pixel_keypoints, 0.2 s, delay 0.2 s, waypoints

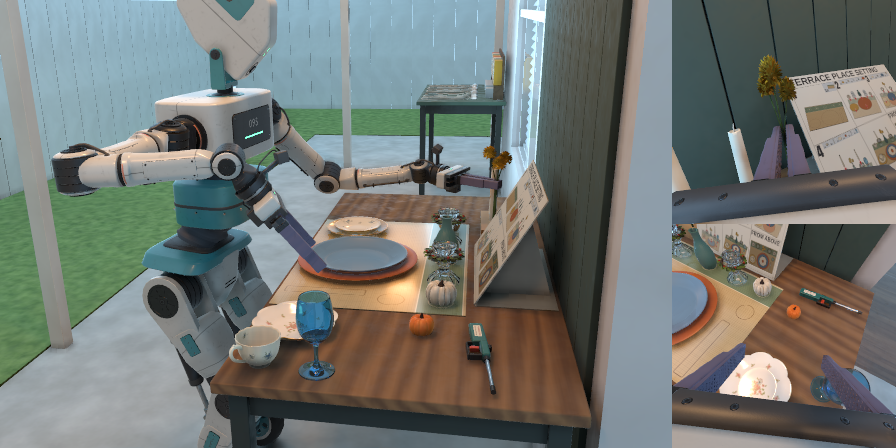R -48 60 1385, 62 70 35, 18 30 -94, 128. L 471 -116 1958, 79 19 -59, -62 26 -74, 9. Base. Camera 679, -3 -95 -31

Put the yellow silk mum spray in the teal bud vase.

R439481499470524500482560500 L616408483648419478651417474
